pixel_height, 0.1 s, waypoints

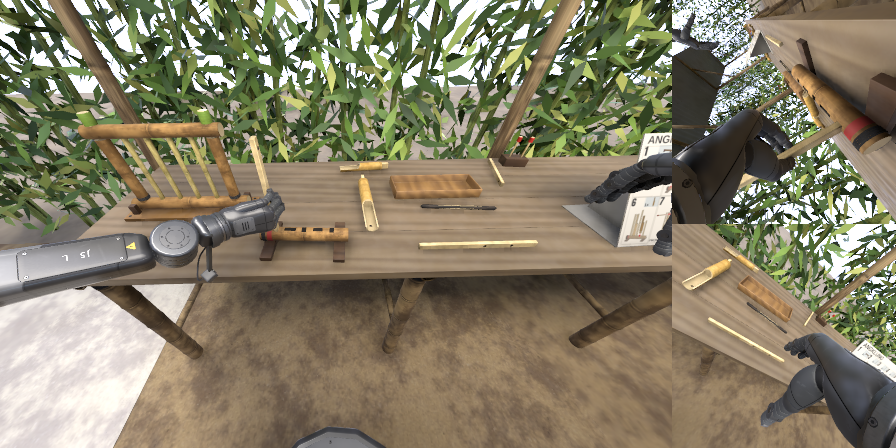R 447 233 261, 0 100 0, 6 0 100, 96, tips 15 -12 123, 21 106 124, 4 106 125, -13 107 122, -28 104 102. L -169 344 447, 6 17 98, -100 -4 7, 9, tips 15 -31 125, 21 -55 126, 4 -55 126, -13 -54 122, -27 -53 109. Base. Camera 488, -1 68 74, 100 1 0

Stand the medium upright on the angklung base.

R625218255 L269204144500501500504t501502500i500497500m500497500r500497500l500497500 B500500500
